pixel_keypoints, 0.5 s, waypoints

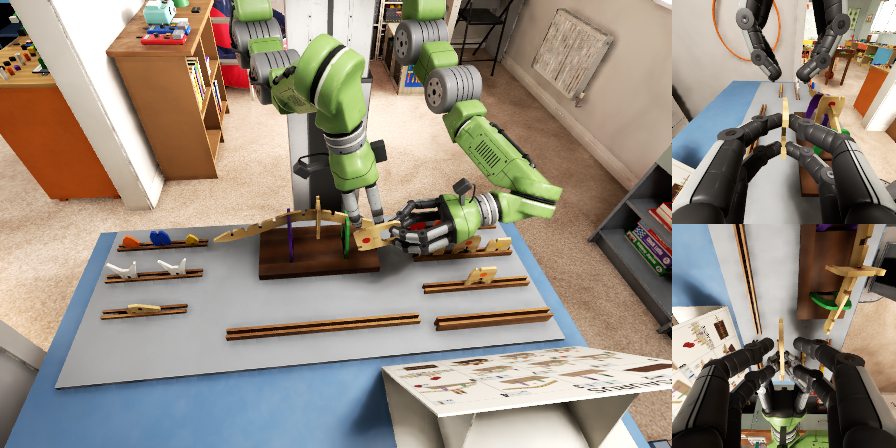R 52 -22 621, 24 65 72, -11 -72 68, 21, tips 18 -18 146, 18 18 146, -18 18 147, -18 -19 147. L 116 16 666, -96 25 11, -12 -73 67, 0, tips 18 8 145, 18 -7 146, -18 -8 146, -18 7 146. Base. Camera 698, 4 -68 -74

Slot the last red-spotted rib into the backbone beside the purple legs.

R519409508534500504530473510t500500500i500500500m500500500r500500500 L622487500t500476485i500536475m500536476r500464475 B500500500
